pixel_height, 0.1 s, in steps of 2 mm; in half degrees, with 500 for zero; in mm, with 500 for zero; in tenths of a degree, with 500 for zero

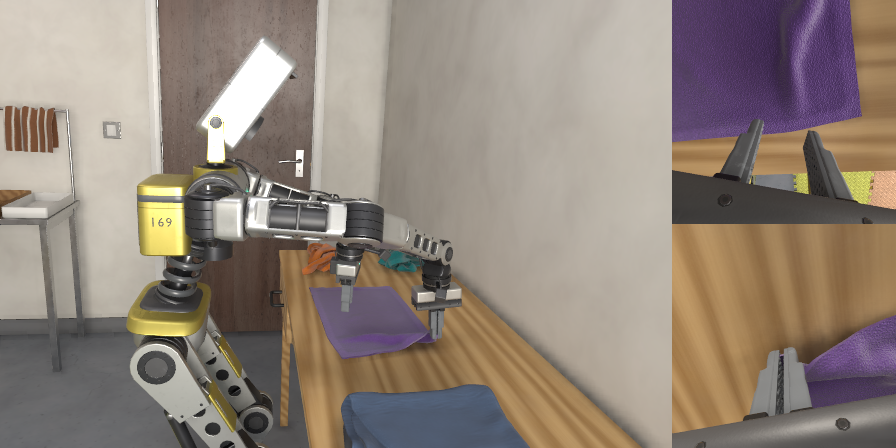R 273 547 1142, 9 100 1, -98 9 -15, 3. L 51 492 1178, 0 100 6, -16 6 -98, 40. Base. Camera 1363, 1 24 97, 100 -5 0

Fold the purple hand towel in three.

R435332408500500500498 L346309432502487499500 B500500500
